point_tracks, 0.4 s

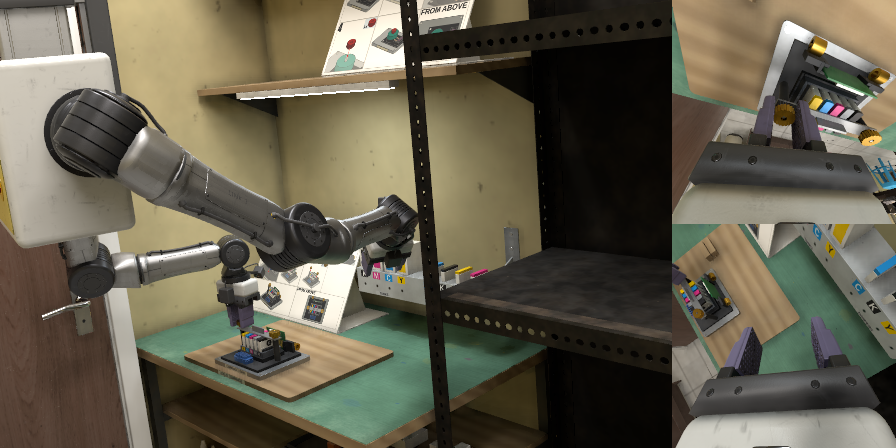R 102 88 1721, -12 58 81, 96 -16 25, 62. L -229 235 1886, 10 98 19, 79 4 -62, 24. Base. Camera 678, -10 -98 -20
0: (390.5, 231.7, 1.624)
1: (363.6, 265.8, 1.711)
2: (398.3, 259.5, 1.731)
10: (234.4, 271.9, 1.863)
11: (247.3, 320.6, 1.873)
12: (234.3, 318.4, 1.900)
base: (0.000, 0.000, 0.000)

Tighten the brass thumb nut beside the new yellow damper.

0: (390.6, 231.7, 1.624)
1: (363.6, 265.8, 1.711)
2: (398.3, 259.5, 1.731)
10: (234.0, 271.6, 1.862)
11: (239.9, 321.4, 1.869)
12: (240.7, 317.0, 1.903)
